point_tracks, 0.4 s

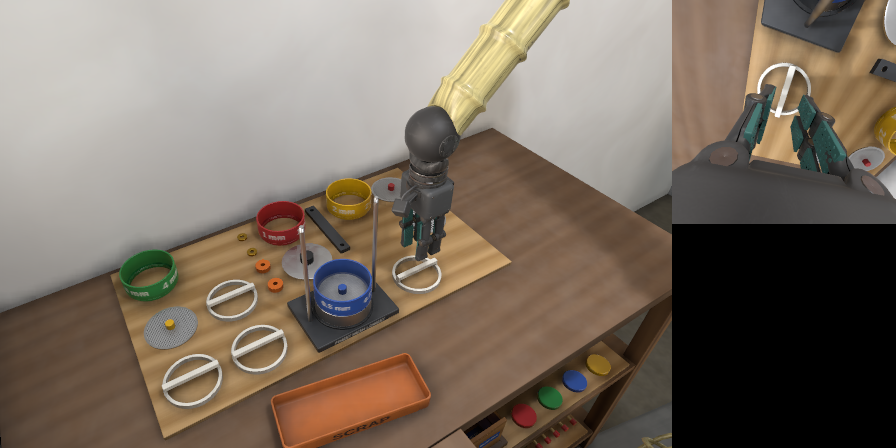R 159 33 943, 3 75 66, -50 -56 66, 33. Base. Camera 748, -3 -76 -65
0: (425.3, 189.5, 0.864)
1: (428.5, 248.7, 0.926)
2: (411.3, 232.4, 0.961)
base: (0.000, 0.000, 0.000)

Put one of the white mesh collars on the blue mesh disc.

0: (424.2, 198.1, 0.876)
1: (427.1, 256.0, 0.938)
2: (410.1, 239.7, 0.972)
